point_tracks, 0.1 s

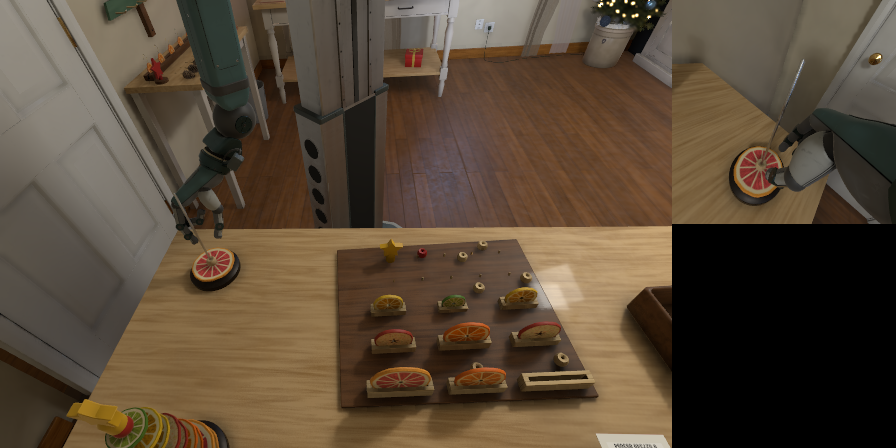R -262 22 674, 15 90 41, -97 21 -11, 17, tips 15 24 124, 16 70 126, 6 43 74. Base. Camera 564, -7 -70 -71
0: (184.3, 176.7, 0.625)
1: (213.7, 232.0, 0.676)
2: (194.8, 236.1, 0.672)
3: (0.015, 0.024, 0.124)
4: (0.016, 0.070, 0.126)
5: (0.006, 0.043, 0.074)
base: (0.000, 0.000, 0.000)

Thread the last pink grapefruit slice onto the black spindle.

0: (194.5, 165.2, 0.615)
1: (223.7, 221.0, 0.672)
2: (207.2, 225.1, 0.667)
3: (0.015, 0.028, 0.124)
4: (0.015, 0.065, 0.125)
5: (0.006, 0.044, 0.074)
